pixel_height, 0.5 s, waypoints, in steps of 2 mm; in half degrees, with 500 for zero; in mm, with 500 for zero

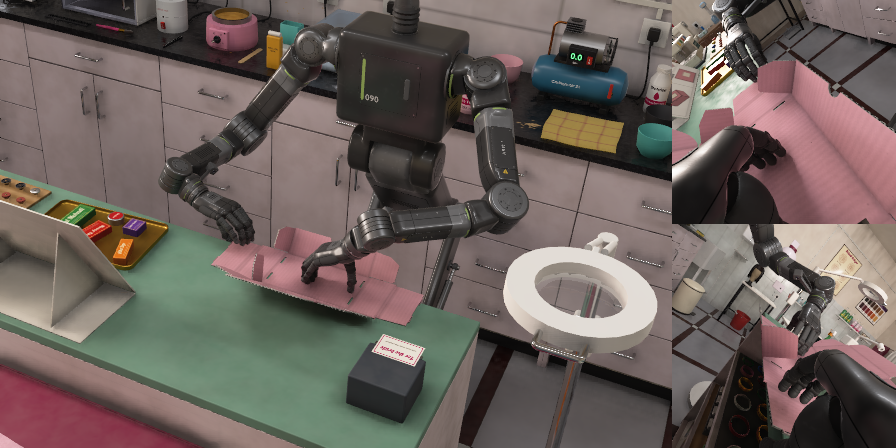R -174 1193 1757, 42 87 -28, 72 -50 -48, 52, tips 15 13 125, 21 80 125, 4 81 125, -12 80 121, -28 82 109. L 53 1188 1593, 2 100 6, 89 1 -46, 79, tips 15 -1 125, 21 -97 125, 4 -94 124, -13 -97 121, -28 -97 106. Camera 2005, 3 54 84, 100 -5 0

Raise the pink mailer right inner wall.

R250229425500500500501t500500500i500500500m499500500r500500500l500500500 L332283404501500499504t501502500m500497501r500500500l500500500
